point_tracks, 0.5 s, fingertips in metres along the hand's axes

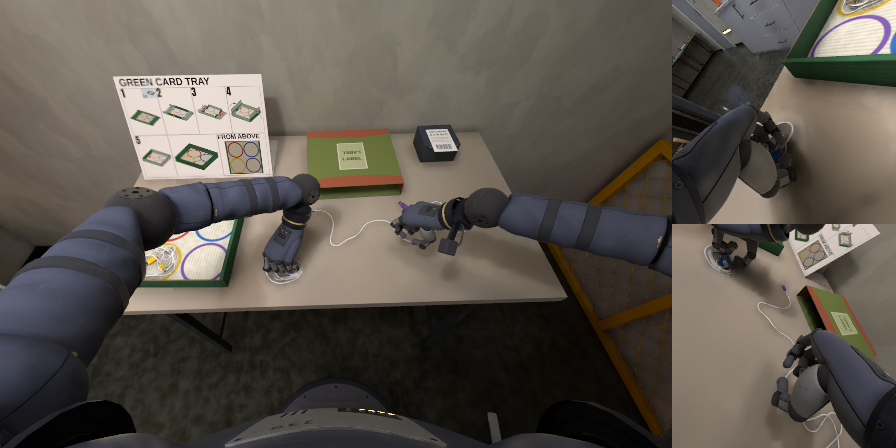R 180 41 687, 0 58 81, -78 -51 36, 6, tips 17 32 106, 18 62 108, 7 43 74, -10 40 66, -21 39 59. L -142 101 731, 0 58 81, 56 -67 49, 6, tips 17 -32 106, 18 -62 108, 6 -44 74, -10 -40 66, -21 -39 60. Base. Head 0 54. Camera 1460, 0 -58 -81
0: (419.6, 209.4, 0.590)
1: (412.1, 242.3, 0.683)
2: (403.0, 236.8, 0.692)
3 thumb: (0.017, 0.032, 0.106)
4 index: (0.018, 0.062, 0.108)
5 middle: (0.007, 0.043, 0.074)
6 ring: (-0.010, 0.040, 0.066)
7 little: (-0.021, 0.039, 0.059)
10: (273.1, 236.5, 0.634)
11: (284.5, 257.7, 0.738)
12: (278.1, 264.9, 0.725)
13 thumb: (0.017, -0.032, 0.106)
14 index: (0.018, -0.062, 0.108)
15 middle: (0.006, -0.044, 0.074)
16 ring: (-0.010, -0.040, 0.066)
17 little: (-0.021, -0.039, 0.060)
base: (0.000, 0.000, 0.000)
head: (0.000, 0.948)

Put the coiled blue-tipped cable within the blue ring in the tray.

0: (419.6, 209.5, 0.590)
1: (412.1, 242.4, 0.683)
2: (402.8, 236.8, 0.692)
3 thumb: (0.017, 0.032, 0.107)
10: (264.7, 227.9, 0.594)
11: (275.6, 250.7, 0.699)
12: (273.4, 259.9, 0.684)
17 little: (-0.021, -0.039, 0.059)
